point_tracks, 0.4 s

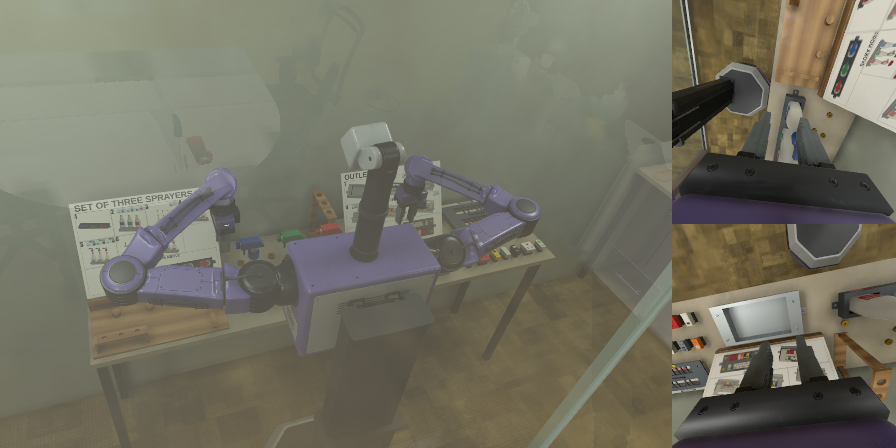R 230 -19 1734, -12 75 65, -92 16 -36, 34. L -317 53 1451, -12 75 65, -36 -64 67, 38. Base. Camera 1361, 12 -75 -65
0: (411.4, 189.3, 1.656)
1: (410.4, 216.2, 1.744)
2: (396.4, 218.7, 1.724)
10: (220.9, 209.0, 1.372)
11: (219.8, 235.0, 1.470)
12: (224.3, 248.7, 1.431)
base: (0.000, 0.000, 0.000)

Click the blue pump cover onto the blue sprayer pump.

0: (411.4, 189.3, 1.657)
1: (410.5, 216.2, 1.745)
2: (396.4, 218.7, 1.726)
10: (220.0, 209.4, 1.371)
11: (218.8, 235.7, 1.468)
12: (223.2, 249.3, 1.429)
